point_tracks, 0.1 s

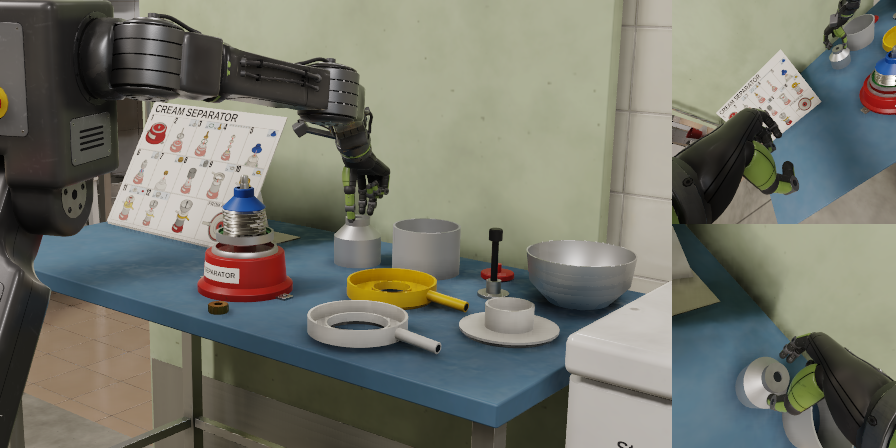R 45 -24 2016, -1 98 22, 40 -20 89, 60, tips 15 9 124, 24 84 125, 7 84 125, -10 40 66, -21 39 59. L -470 -224 1914, -1 98 21, -72 14 -68, 25, tips 16 -19 106, 17 -74 107, 7 -43 74, -10 -40 66, -21 -40 59. Base. Camera 524, 1 -98 -22
0: (358.9, 149.7, 1.989)
1: (350.0, 214.6, 1.980)
2: (365.7, 207.0, 2.051)
3: (0.015, 0.009, 0.124)
4: (0.024, 0.084, 0.125)
5: (0.007, 0.084, 0.125)
6: (-0.010, 0.040, 0.066)
7: (-0.021, 0.039, 0.059)
10: (78.6, 36.0, 1.889)
11: (70.5, 102.6, 1.898)
12: (91.9, 101.2, 1.929)
13: (0.016, -0.019, 0.106)
14: (0.017, -0.074, 0.107)
15: (0.007, -0.043, 0.074)
16: (-0.010, -0.040, 0.066)
17: (-0.021, -0.040, 0.059)
base: (0.000, 0.000, 0.000)

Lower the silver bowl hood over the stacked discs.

0: (358.6, 154.7, 1.991)
1: (349.8, 219.5, 1.982)
2: (365.4, 211.7, 2.054)
4: (0.024, 0.085, 0.125)
6: (-0.010, 0.041, 0.066)
10: (78.7, 36.1, 1.889)
11: (70.6, 102.6, 1.898)
12: (92.1, 101.2, 1.929)
